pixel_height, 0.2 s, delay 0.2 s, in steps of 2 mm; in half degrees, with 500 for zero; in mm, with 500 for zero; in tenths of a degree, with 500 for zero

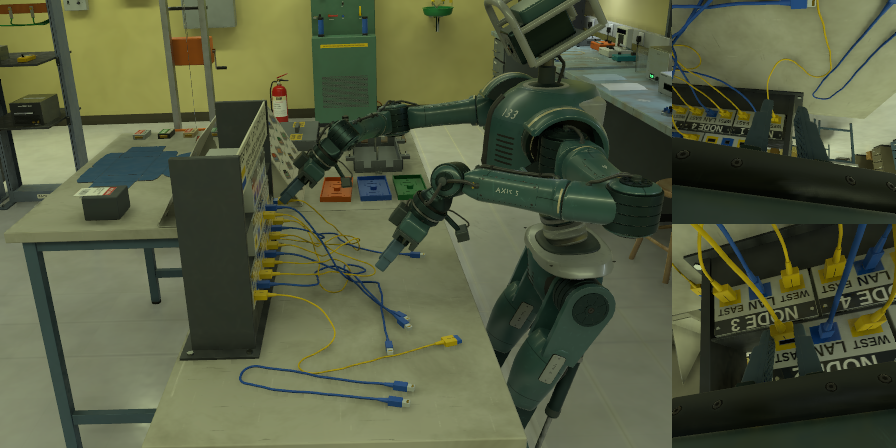R -143 559 1616, -70 71 1, -1 1 -100, 23. L 74 557 1217, -57 81 15, -26 0 -97, 25. Base. Camera 1615, -1 37 93, 100 3 0

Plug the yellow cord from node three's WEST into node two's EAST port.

R281195529499500501477 B500500500
